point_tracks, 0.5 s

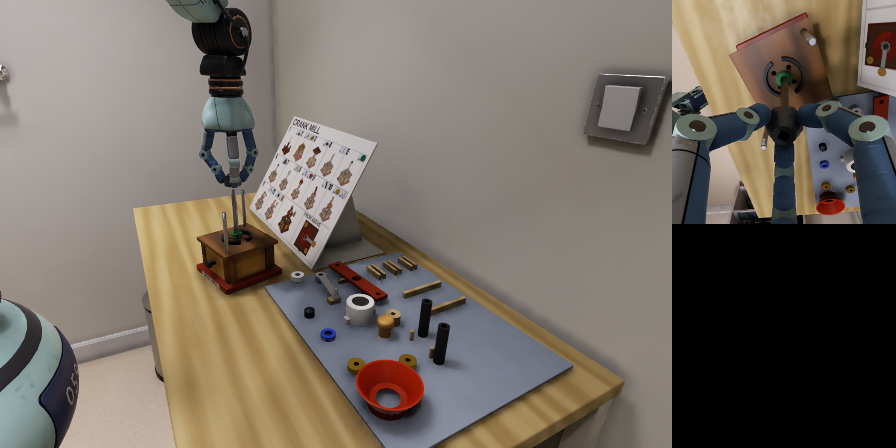R -199 -90 770, -3 92 38, 98 10 -15, 26, tips 0 -21 146, 17 11 146, -19 12 146. Base. Camera 428, 3 -92 -39
0: (227.0, 111.6, 0.724)
1: (220.2, 175.1, 0.773)
2: (242.9, 176.9, 0.766)
3: (0.000, -0.021, 0.146)
4: (0.017, 0.011, 0.146)
5: (-0.019, 0.012, 0.146)
base: (0.000, 0.000, 0.000)

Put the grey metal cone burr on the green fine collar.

0: (228.0, 118.8, 0.729)
1: (224.2, 181.7, 0.777)
2: (239.6, 183.1, 0.772)
3: (0.000, -0.011, 0.143)
4: (0.006, 0.004, 0.141)
5: (-0.007, 0.004, 0.141)
